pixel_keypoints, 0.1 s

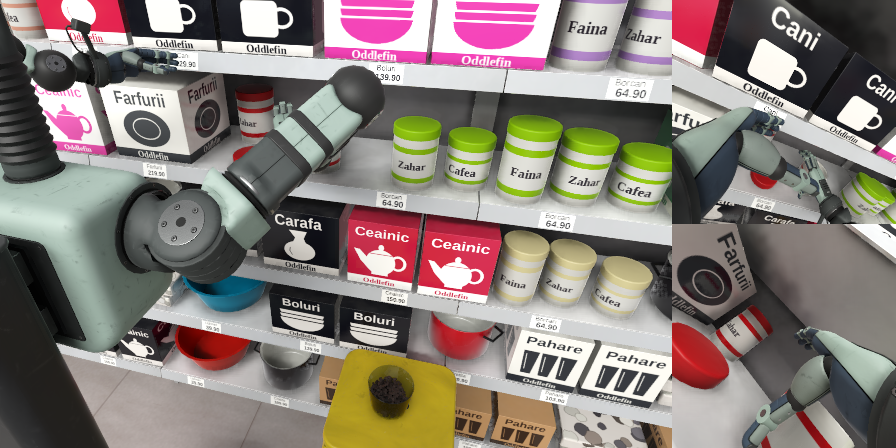R -133 -218 1077, -9 12 99, -13 -99 10, 81, tips 13 -31 89, 17 110 90, 3 110 91, -11 111 88. L -337 -321 870, 97 8 21, 13 57 -81, 81, tips 13 10 103, 18 -89 104, 3 -89 105, -11 -90 102. Camera 1522, 0 -84 -55

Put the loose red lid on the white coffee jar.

R430343511445398508432345512t501500501i500500500m500500500r500499500 L268247500328272500337251500
